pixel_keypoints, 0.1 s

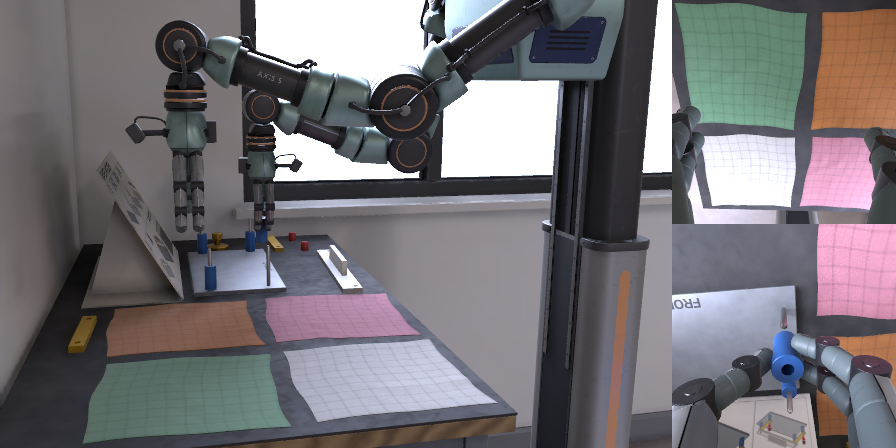R -152 -4 1448, -1 98 19, 22 19 -96, 13, tips 0 -15 145, 12 14 147, -12 16 146. L -214 -17 1031, -1 98 19, -21 -19 96, 126, tips 0 75 145, 12 -74 147, -12 -74 147. Base. Camera 426, 1 -98 -19

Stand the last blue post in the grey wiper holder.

R428409502428494497429497506t500515493i500487495m500487495 L351358500 B500500500
